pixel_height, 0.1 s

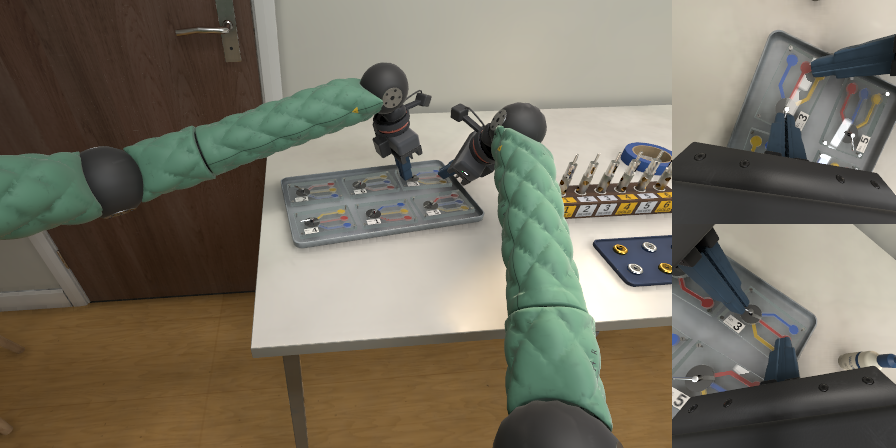R 241 466 734, -33 76 55, 54 -33 78, 0. L 154 467 733, 32 94 13, 38 0 -92, 2. Camera 497, 0 64 77, 100 0 0

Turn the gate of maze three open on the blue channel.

R444173027499500500501 L405171030500500500498
